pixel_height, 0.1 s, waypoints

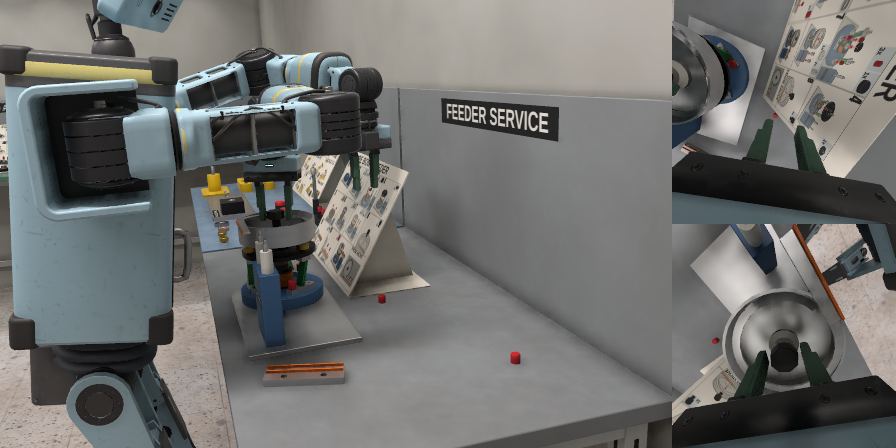R -145 292 1276, -2 100 0, -99 -2 13, 44. L 48 249 1335, 0 100 0, 92 0 39, 31. Base. Camera 494, -2 24 97, 100 6 0

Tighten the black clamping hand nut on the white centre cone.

R275213202499537500456 L365183244 B500499500
